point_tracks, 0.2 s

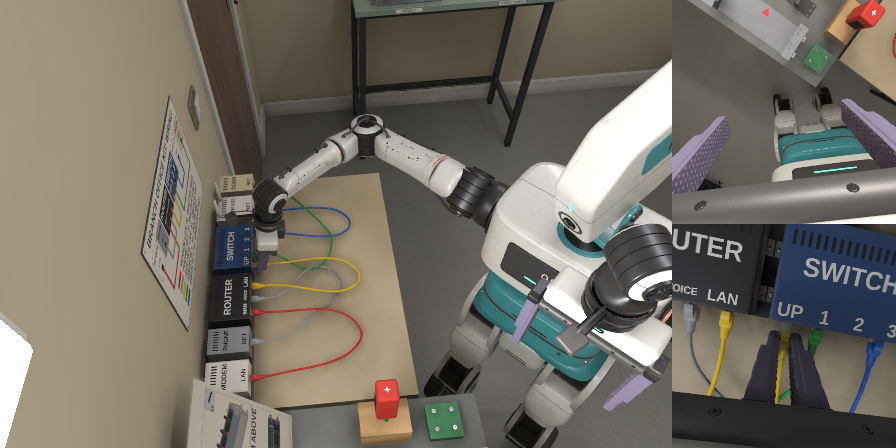R -193 101 1357, -18 63 76, -13 -78 62, 12. L 314 194 716, 4 61 79, -73 -53 44, 128. Base. Camera 2075, -4 -61 -79
0: (264.4, 233.4, 1.267)
1: (261.3, 266.8, 1.348)
2: (260.7, 256.7, 1.367)
10: (594.7, 325.0, 0.621)
11: (516.2, 331.2, 0.748)
12: (615.5, 401.0, 0.683)
base: (0.000, 0.000, 0.000)

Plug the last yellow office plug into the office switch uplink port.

0: (259.4, 234.7, 1.262)
1: (258.2, 265.5, 1.349)
2: (258.2, 259.1, 1.361)
10: (593.9, 324.1, 0.621)
11: (515.6, 330.5, 0.749)
12: (614.8, 400.2, 0.684)
